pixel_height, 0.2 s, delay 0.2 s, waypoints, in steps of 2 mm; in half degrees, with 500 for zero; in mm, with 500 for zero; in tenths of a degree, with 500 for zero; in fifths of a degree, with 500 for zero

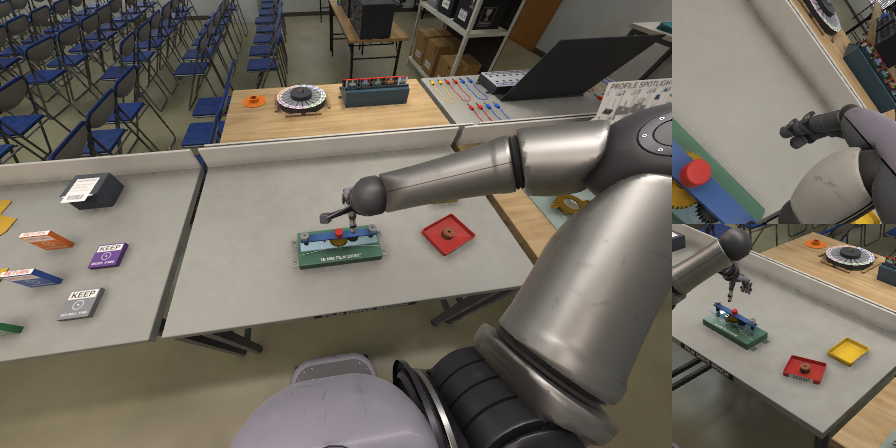R 36 468 358, 0 100 0, -13 0 99, 81, tips 12 -9 103, 20 86 105, 5 88 106, -8 34 55. Base. Head -8 55. Camera 1451, 0 82 57, 100 0 0

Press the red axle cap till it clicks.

R365207505500500499499t500499500i500503499m500501500r500500499 B500500500 E505495
